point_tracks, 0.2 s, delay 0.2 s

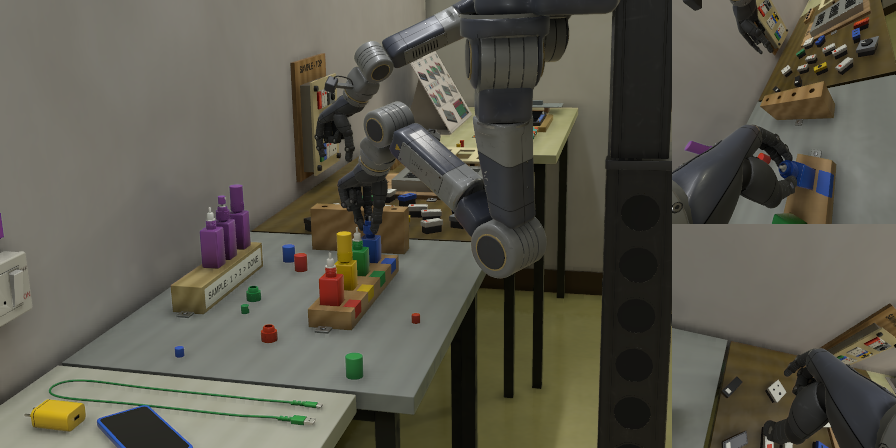R -2 -158 2149, 3 97 26, -69 -16 70, 47, tips 15 4 124, 15 89 125, 6 43 74, -10 40 66, -22 39 60. L 64 1 1808, 3 97 26, 41 22 -88, 18, tips 16 -31 124, 24 -65 125, 6 -64 125, -10 -43 56, -22 -42 51. Base. Camera 576, -4 -96 -26
0: (332.1, 99.2, 2.119)
1: (344.5, 154.3, 2.126)
2: (323.8, 151.0, 2.173)
3: (0.015, 0.004, 0.124)
4: (0.015, 0.089, 0.125)
5: (0.006, 0.043, 0.074)
6: (-0.010, 0.040, 0.066)
7: (-0.022, 0.039, 0.060)
10: (367.7, 161.0, 1.777)
11: (373.6, 225.7, 1.791)
12: (364.5, 221.2, 1.825)
13: (0.016, -0.031, 0.124)
14: (0.024, -0.065, 0.125)
15: (0.006, -0.064, 0.125)
16: (-0.010, -0.043, 0.056)
17: (-0.022, -0.042, 0.051)
base: (0.000, 0.000, 0.000)

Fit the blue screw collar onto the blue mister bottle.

0: (332.0, 99.2, 2.119)
1: (344.3, 154.3, 2.126)
2: (323.8, 151.1, 2.173)
3: (0.015, 0.005, 0.124)
5: (0.006, 0.043, 0.075)
7: (-0.021, 0.039, 0.060)
10: (366.7, 161.3, 1.779)
11: (365.8, 225.2, 1.800)
12: (370.6, 222.0, 1.821)
13: (0.016, -0.041, 0.121)
14: (0.022, -0.059, 0.124)
15: (0.006, -0.059, 0.124)
17: (-0.021, -0.041, 0.052)
